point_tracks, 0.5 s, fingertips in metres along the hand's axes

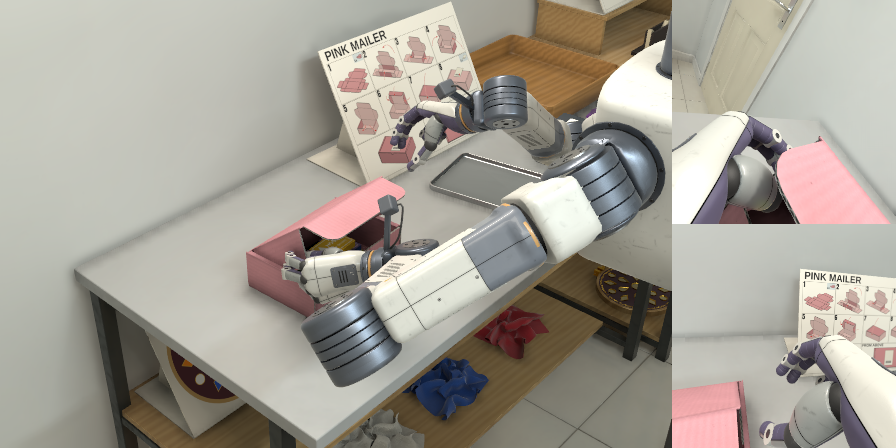R 124 -126 1603, -53 71 46, -29 -66 69, 52, tips 15 13 125, 24 81 125, 6 80 125, -10 40 66, -21 39 60. L -63 58 1506, -52 -12 84, 83 -30 47, 0, tips 17 -42 122, 24 -56 124, 7 -55 123, -10 -43 56, -22 -42 51. Base. Camera 967, 0 -84 -54
0: (445.4, 98.1, 1.548)
1: (412.7, 163.8, 1.578)
2: (398.6, 138.9, 1.628)
3 thumb: (0.015, 0.013, 0.125)
4 index: (0.024, 0.081, 0.125)
5 middle: (0.006, 0.080, 0.125)
6 ring: (-0.010, 0.040, 0.066)
7 little: (-0.021, 0.039, 0.060)
10: (334.9, 269.9, 1.405)
11: (302.0, 256.2, 1.511)
12: (291.7, 260.0, 1.501)
13 thumb: (0.017, -0.042, 0.122)
14 index: (0.024, -0.056, 0.124)
15 middle: (0.007, -0.055, 0.123)
16 ring: (-0.010, -0.043, 0.056)
17 little: (-0.022, -0.042, 0.051)
base: (0.000, 0.000, 0.000)

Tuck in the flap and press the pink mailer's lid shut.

0: (408.7, 93.9, 1.509)
1: (399.9, 167.3, 1.545)
2: (375.1, 146.4, 1.590)
10: (334.6, 270.1, 1.405)
11: (301.9, 256.4, 1.511)
12: (291.7, 260.3, 1.502)
13 thumb: (0.021, -0.063, 0.112)
14 index: (0.022, -0.047, 0.121)
15 middle: (0.005, -0.044, 0.117)
16 ring: (-0.011, -0.043, 0.055)
17 little: (-0.021, -0.041, 0.051)
